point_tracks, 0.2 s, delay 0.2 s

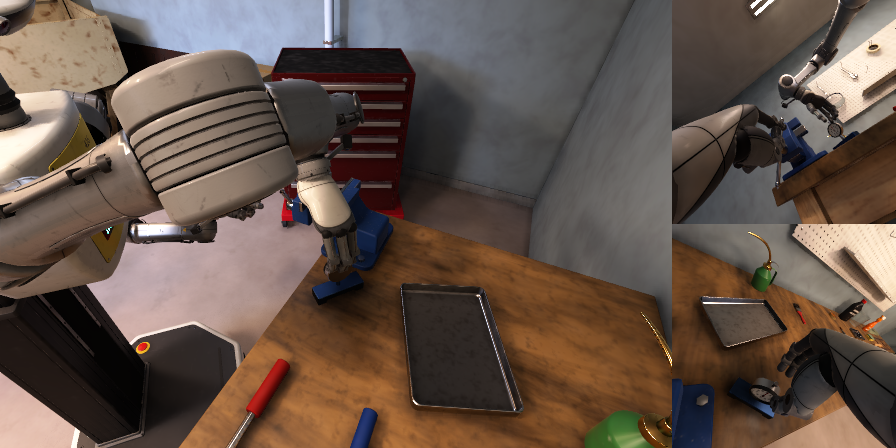R 2 53 629, 0 76 65, 44 59 -68, 38, tips 14 24 134, 25 78 135, 6 77 135, -11 78 131. L -199 -13 896, 86 48 -16, -23 66 72, 0, tips 27 -85 102, 30 -115 134, 6 -44 70, -11 -41 63. Camera 1451, 1 -76 -65
0: (336.3, 199.5, 0.551)
1: (329.3, 241.6, 0.649)
2: (342.8, 261.7, 0.610)
3: (0.014, 0.024, 0.134)
4: (0.025, 0.078, 0.135)
5: (0.006, 0.077, 0.135)
6: (-0.011, 0.078, 0.131)
10: (223.0, 196.9, 0.916)
11: (259.4, 220.7, 0.903)
12: (259.9, 215.6, 0.889)
13: (0.027, -0.085, 0.102)
14: (0.030, -0.115, 0.134)
15: (0.006, -0.044, 0.070)
16: (-0.011, -0.041, 0.063)

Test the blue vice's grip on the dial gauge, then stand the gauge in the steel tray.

0: (335.8, 216.3, 0.573)
1: (330.6, 256.7, 0.666)
2: (340.6, 272.1, 0.637)
3: (0.016, 0.030, 0.134)
4: (0.025, 0.070, 0.135)
5: (0.006, 0.070, 0.135)
6: (-0.011, 0.070, 0.131)
10: (223.1, 196.9, 0.916)
11: (259.5, 220.7, 0.903)
12: (260.0, 215.6, 0.889)
14: (0.031, -0.119, 0.131)
15: (0.006, -0.044, 0.069)
16: (-0.010, -0.040, 0.063)
